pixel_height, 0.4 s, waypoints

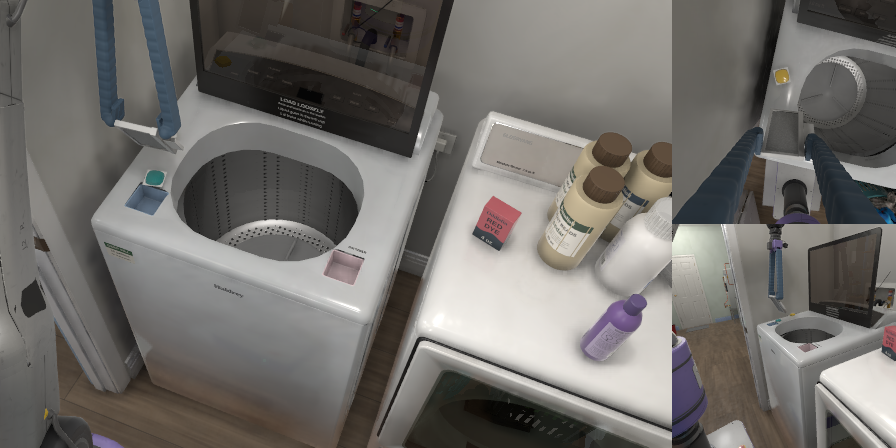R -299 827 859, -3 99 -14, 98 0 -22, 81. Camera 985, 7 79 61, 100 -9 0

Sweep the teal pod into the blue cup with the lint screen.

R143128130500500500490
